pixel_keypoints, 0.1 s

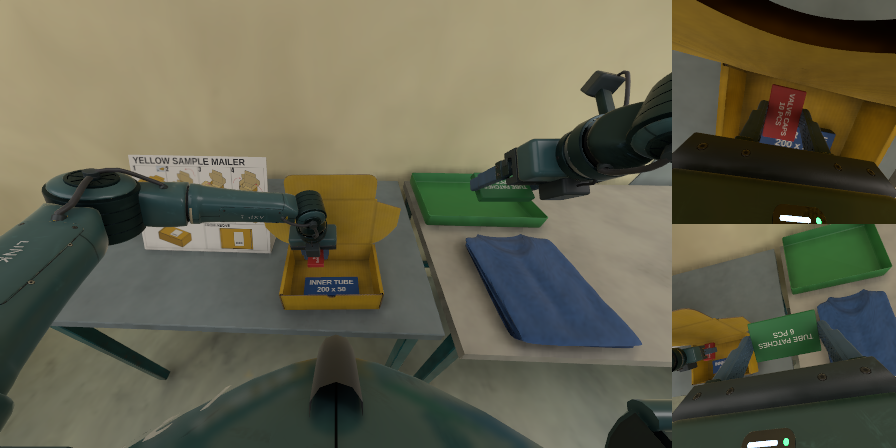R 293 -69 386, 2 9 100, 100 0 -2, 89. L -56 85 625, -1 55 84, 100 -1 2, 43. Base. Head 0 43. Camera 572, 0 -73 -68

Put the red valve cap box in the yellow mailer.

R742398498638439499698438499 L477526550490555543471555543 B500500500
